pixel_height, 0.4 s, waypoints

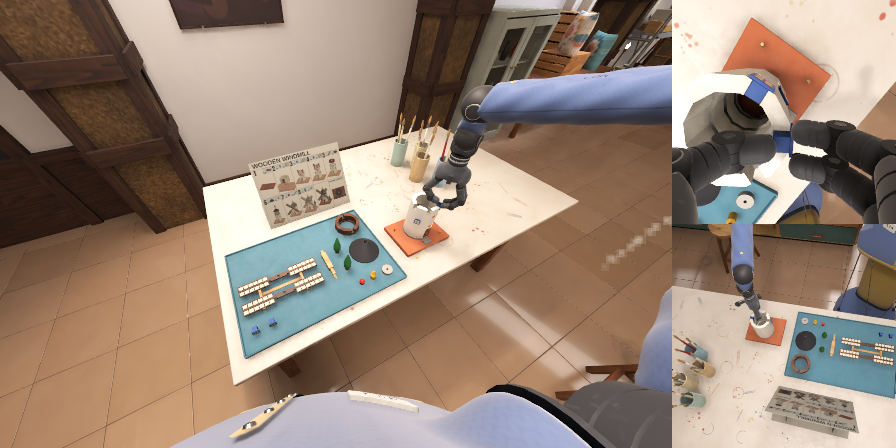R 397 580 639, 1 100 -2, 84 -2 -54, 10, tips 0 -18 159, 15 15 161, -15 15 161. Base. Head -3 47. Camera 784, 0 74 68, 100 0 0

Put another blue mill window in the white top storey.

R439204196500500500490t500507496i500494497m500496498 E501500
